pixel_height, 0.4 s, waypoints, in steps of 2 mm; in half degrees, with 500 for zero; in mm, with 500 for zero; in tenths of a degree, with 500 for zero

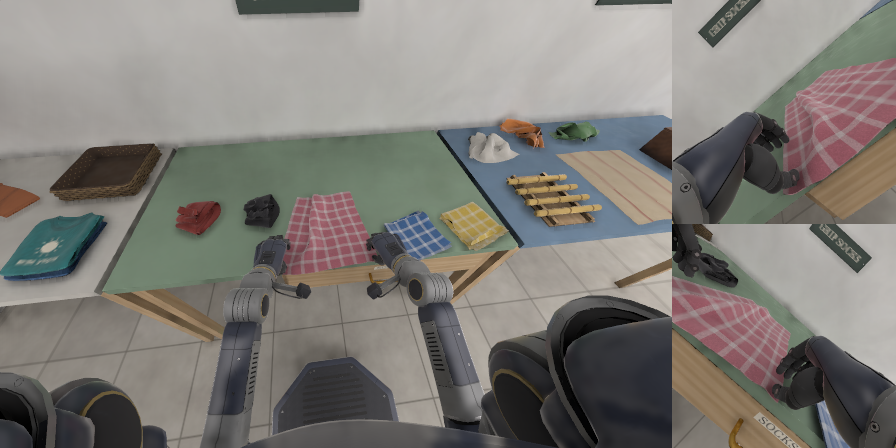R 112 585 350, -14 91 39, -31 -41 86, 15, tips 15 31 125, 21 61 125, 4 61 126, -12 62 122, -27 64 109. L -151 580 330, 1 91 41, -2 41 -91, 43, tips 15 -17 124, 21 -75 126, 4 -75 126, -13 -76 121, -28 -78 109. Base. Camera 1407, 0 79 62, 100 0 0

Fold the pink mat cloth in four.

R372247418503500501554t500468499i500520500m500519500r500519500l500520500 L283254419503500500521t500513500i500494500m500494500r500494500l500495500 B500500500
